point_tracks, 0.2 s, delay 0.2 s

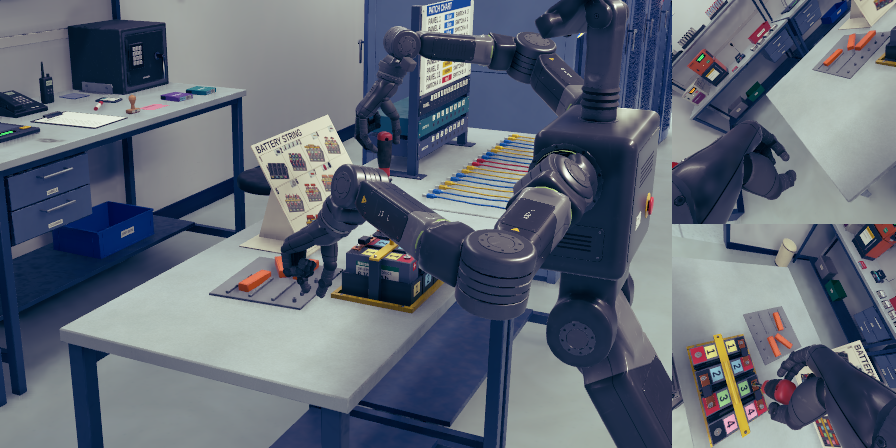R 107 -182 2089, 30 89 35, -94 34 -6, 38, tips 15 20 125, 24 73 125, 7 73 126, -10 41 66, -21 40 58. L -39 107 1563, 0 95 31, 81 18 -55, 6, tips 16 -32 124, 16 -62 126, 6 -43 74, -10 -40 66, -22 -39 59. Base. Camera 792, 0 -95 -31
0: (367.5, 91.4, 2.048)
1: (395.0, 137.3, 2.091)
2: (370.8, 146.0, 2.088)
3: (0.015, 0.020, 0.125)
4: (0.024, 0.073, 0.125)
5: (0.007, 0.073, 0.126)
6: (-0.010, 0.041, 0.066)
7: (-0.021, 0.040, 0.058)
10: (311.4, 218.6, 1.526)
11: (318.2, 288.4, 1.556)
12: (305.8, 284.9, 1.571)
13: (0.016, -0.032, 0.124)
14: (0.016, -0.062, 0.126)
15: (0.006, -0.043, 0.074)
16: (-0.010, -0.040, 0.066)
17: (-0.022, -0.039, 0.059)
base: (0.000, 0.000, 0.000)

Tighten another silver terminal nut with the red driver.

0: (377.4, 93.9, 2.023)
1: (389.6, 135.7, 2.109)
2: (378.4, 148.4, 2.069)
3: (0.015, 0.019, 0.125)
4: (0.024, 0.072, 0.125)
7: (-0.021, 0.039, 0.059)
10: (311.4, 218.6, 1.526)
11: (318.2, 288.4, 1.556)
12: (305.7, 284.9, 1.571)
13: (0.015, -0.032, 0.124)
17: (-0.021, -0.039, 0.059)
